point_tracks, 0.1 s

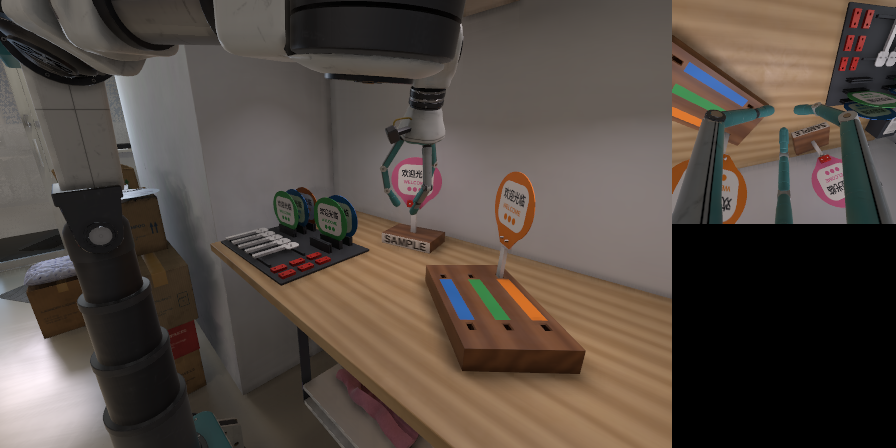R 157 -43 664, 0 81 58, -17 -58 80, 35, tips 0 -24 199, 21 12 199, -21 12 199. Base. Camera 1209, -4 -95 -31
0: (416.9, 149.6, 0.594)
1: (412.8, 209.7, 0.642)
2: (403.6, 196.3, 0.686)
3: (0.000, -0.024, 0.199)
4: (0.021, 0.012, 0.199)
5: (-0.021, 0.012, 0.199)
base: (0.000, 0.000, 0.000)

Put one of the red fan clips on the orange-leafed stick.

0: (374.6, 166.3, 0.637)
1: (376.0, 222.6, 0.678)
2: (363.5, 211.4, 0.720)
4: (0.020, 0.012, 0.199)
